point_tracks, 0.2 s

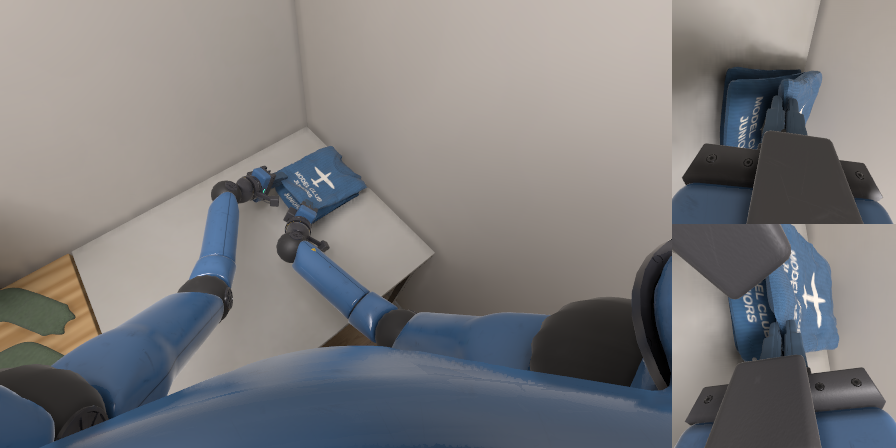R -89 -56 915, 7 -50 86, 52 -72 -46, 7. L -175 -148 964, 50 -32 80, 44 -70 -56, 6. Base. Camera 1641, 0 -49 -87
0: (298.8, 224.6, 0.811)
1: (303.7, 208.1, 0.921)
2: (307.9, 201.4, 0.908)
10: (253.8, 185.2, 0.868)
11: (282.0, 173.6, 0.957)
12: (279.2, 180.1, 0.971)
base: (0.000, 0.000, 0.000)

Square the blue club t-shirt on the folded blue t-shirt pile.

0: (296.4, 228.0, 0.816)
1: (301.7, 211.1, 0.926)
2: (305.7, 204.6, 0.913)
10: (251.5, 188.8, 0.873)
11: (279.8, 177.0, 0.962)
12: (277.1, 183.3, 0.977)
